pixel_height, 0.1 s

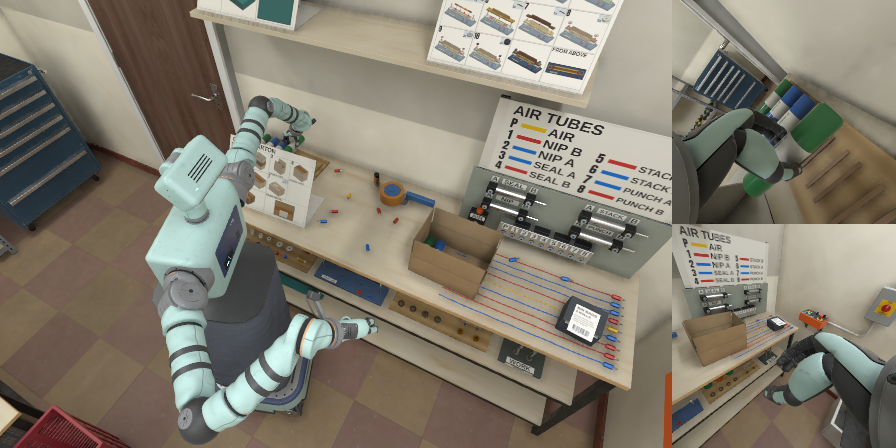R 21 893 430, 8 82 57, 99 0 -14, 32, tips 13 17 105, 18 62 106, 4 62 105. L -251 1214 1492, 6 100 -4, 85 -7 -53, 30, tips 10 -18 104, 18 -60 105, 4 -61 105. Base. Camera 1323, -3 77 64, 100 4 0

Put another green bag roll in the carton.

R357320431500500500499t500500500i500500500m500500500 L292145110500500500486t503480495i500511498m500508498 B504499500
